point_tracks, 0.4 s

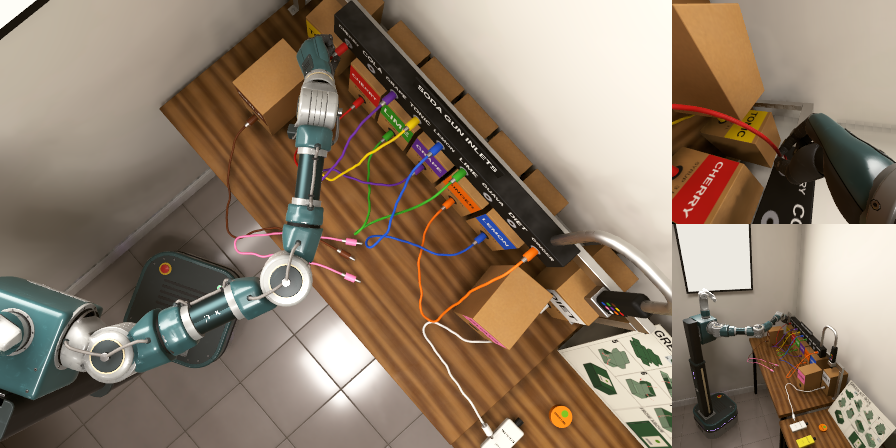R -7 -365 1097, 53 -42 74, -66 -75 6, 0, tips 15 38 124, 16 57 125, 6 44 72, -10 40 63, -21 39 57. Base. Camera 1338, 1 -9 -100
0: (299.3, 65.6, 1.009)
1: (334.6, 58.8, 1.097)
2: (328.5, 52.1, 1.098)
3: (0.015, 0.038, 0.124)
4: (0.016, 0.057, 0.125)
5: (0.006, 0.044, 0.072)
6: (-0.010, 0.040, 0.063)
7: (-0.021, 0.039, 0.057)
base: (0.000, 0.000, 0.000)

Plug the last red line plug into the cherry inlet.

0: (299.0, 65.6, 1.008)
1: (334.3, 58.7, 1.096)
2: (328.3, 52.0, 1.097)
3: (0.022, 0.083, 0.095)
4: (0.026, 0.014, 0.095)
5: (0.006, 0.044, 0.067)
6: (-0.010, 0.040, 0.059)
7: (-0.021, 0.039, 0.054)
